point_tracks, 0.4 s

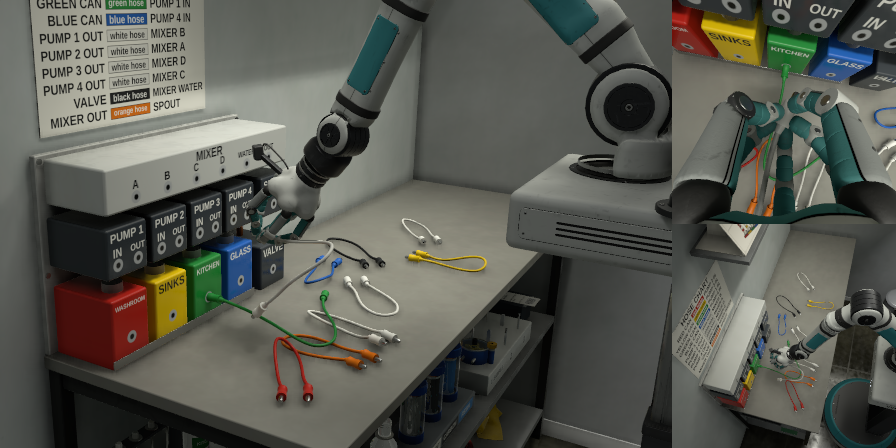R -133 14 1434, -58 65 50, 80 33 50, 12, tips 0 -13 143, 20 -7 146, 8 10 143, -8 13 143, -14 -6 143. Base. Camera 641, 3 -96 -29
0: (298.7, 186.9, 1.375)
1: (255.0, 228.0, 1.426)
2: (269.7, 233.6, 1.442)
3: (0.000, -0.013, 0.143)
4: (0.020, -0.007, 0.146)
5: (0.008, 0.010, 0.143)
6: (-0.008, 0.013, 0.143)
7: (-0.014, -0.006, 0.143)
base: (0.000, 0.000, 0.000)

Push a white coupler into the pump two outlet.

0: (252.2, 191.2, 1.352)
1: (207.7, 236.8, 1.388)
2: (216.3, 239.3, 1.402)
3: (0.000, 0.000, 0.135)
4: (-0.006, 0.002, 0.129)
5: (-0.004, -0.005, 0.129)
6: (0.004, -0.006, 0.129)
7: (0.007, 0.002, 0.129)
